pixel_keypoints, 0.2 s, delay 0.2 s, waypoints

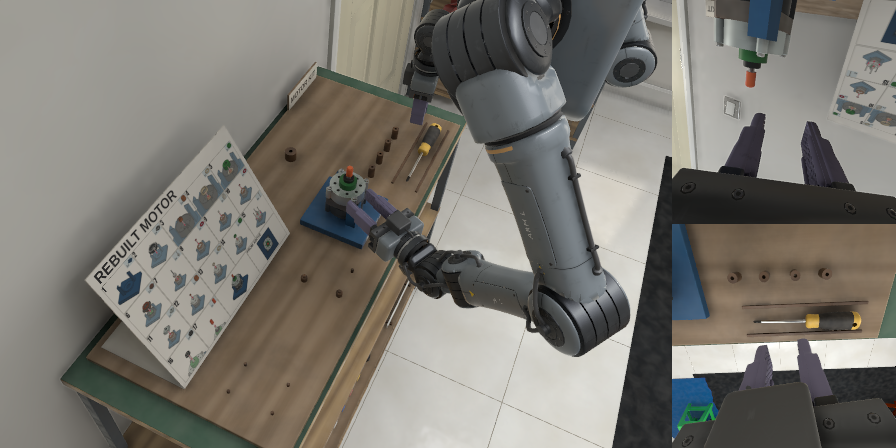R 185 -247 1393, -6 63 77, 29 -73 62, 30. L 50 -40 1212, -64 -63 44, -76 47 -44, 40. Base. Camera 1087, 6 -63 -78

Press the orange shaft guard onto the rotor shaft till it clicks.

done
